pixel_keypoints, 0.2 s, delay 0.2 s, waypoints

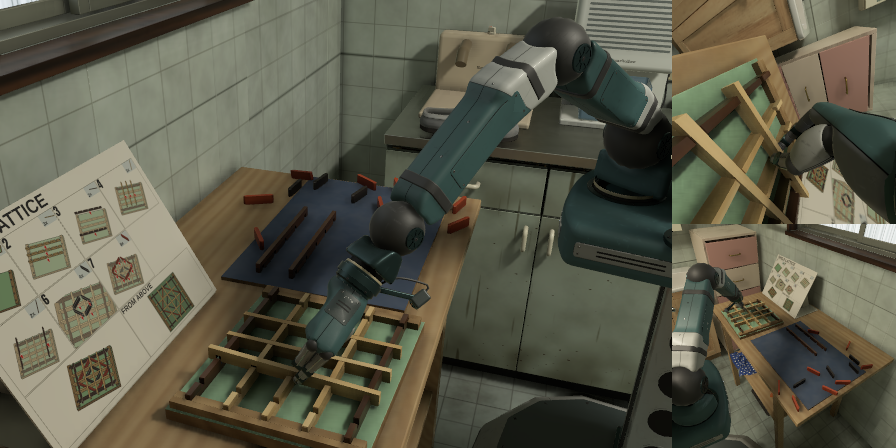R -46 204 952, -47 72 51, -38 36 -85, 0, tips 15 37 124, 16 55 125, 6 41 63. Base. Camera 662, 1 -89 -45

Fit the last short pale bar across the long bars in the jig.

R508637501469716501463727501t501509497i501491497m500501500 B500500500
